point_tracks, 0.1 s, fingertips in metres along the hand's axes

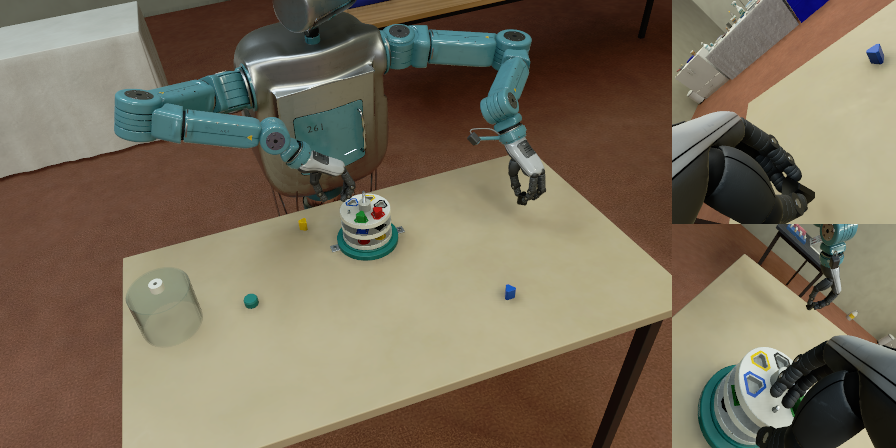R -6 -68 1328, 14 75 65, 99 -12 -7, 30, tips 15 24 124, 24 70 126, 6 69 125. L 455 -72 1344, 11 77 63, -60 -45 66, 11, tips 15 -33 124, 24 -59 125, 6 -59 125. Base. Camera 941, -10 -76 -64
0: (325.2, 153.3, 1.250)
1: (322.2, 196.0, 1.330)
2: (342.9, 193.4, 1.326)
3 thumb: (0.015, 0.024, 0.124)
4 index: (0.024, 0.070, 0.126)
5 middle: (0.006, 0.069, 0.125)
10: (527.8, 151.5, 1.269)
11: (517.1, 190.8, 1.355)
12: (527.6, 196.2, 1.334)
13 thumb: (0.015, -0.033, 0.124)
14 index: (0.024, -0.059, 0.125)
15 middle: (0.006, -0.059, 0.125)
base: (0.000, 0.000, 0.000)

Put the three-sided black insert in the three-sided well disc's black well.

0: (319.8, 155.5, 1.266)
1: (317.2, 198.7, 1.342)
2: (337.2, 194.1, 1.345)
10: (504.0, 150.8, 1.265)
11: (496.5, 190.9, 1.348)
12: (503.1, 194.3, 1.335)
13 thumb: (0.015, -0.039, 0.122)
14 index: (0.023, -0.055, 0.124)
15 middle: (0.006, -0.056, 0.124)
